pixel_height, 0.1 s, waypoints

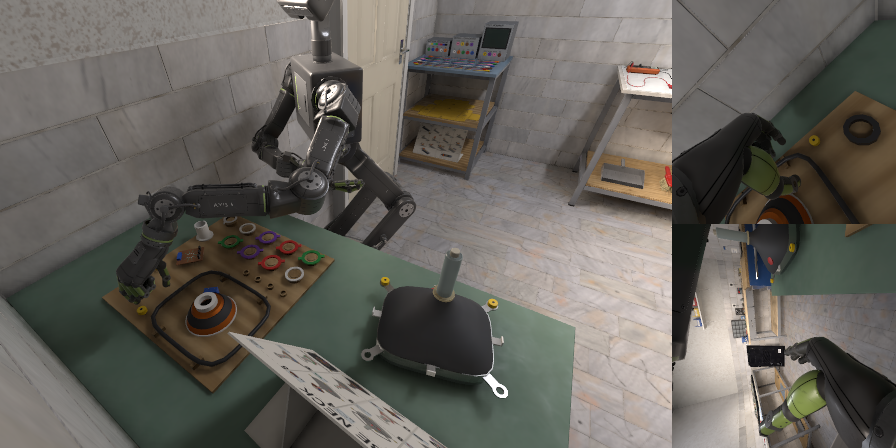R 37 476 893, 92 -34 20, 38 59 -71, 96, tips 15 -12 123, 21 106 124, 4 106 125, -13 107 122, -28 104 102. L -441 553 469, -2 100 2, 68 0 73, 33, tips 15 -14 124, 15 -80 125, 6 -44 74, -10 -40 66, -21 -39 60. Base. Camera 650, -2 62 78, 100 3 0

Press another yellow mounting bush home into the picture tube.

R351166173500500501500 L133298068498505499499t500500500i500500500m500500500r500500500l500500500 B500500500
